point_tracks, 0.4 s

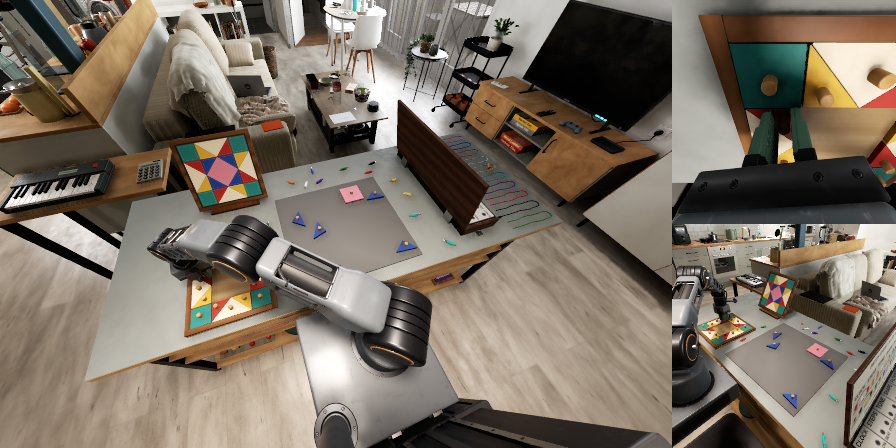R -443 167 748, 0 58 81, 87 -39 29, 18. Base. Camera 736, 0 -59 -81
0: (182.7, 256.3, 0.651)
1: (196.5, 275.6, 0.743)
2: (208.4, 270.3, 0.754)
base: (0.000, 0.000, 0.000)

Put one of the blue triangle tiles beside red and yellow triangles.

0: (180.5, 254.4, 0.641)
1: (193.3, 274.8, 0.732)
2: (208.0, 268.3, 0.745)
